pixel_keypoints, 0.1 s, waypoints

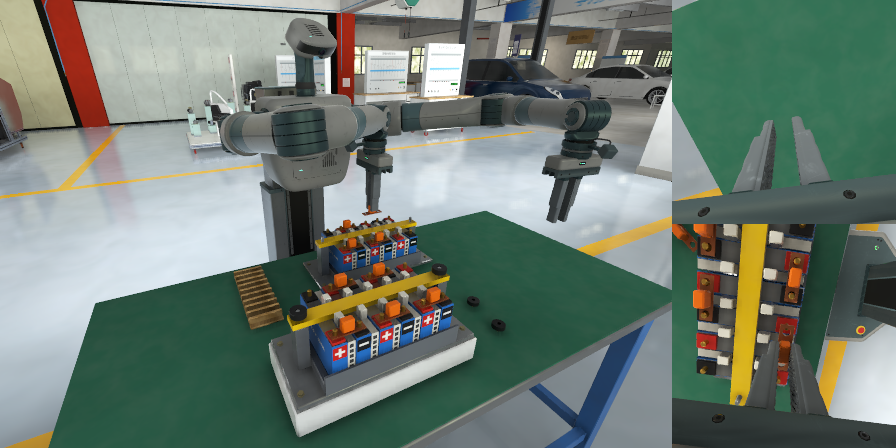R 112 -56 1006, 2 91 42, -42 -38 82, 13. L 593 -19 876, 2 91 42, -97 12 -22, 21. Base. Camera 538, -2 -91 -42

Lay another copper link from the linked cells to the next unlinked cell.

R535415499536473504532470494 L731423500711489499726487500 B500499500
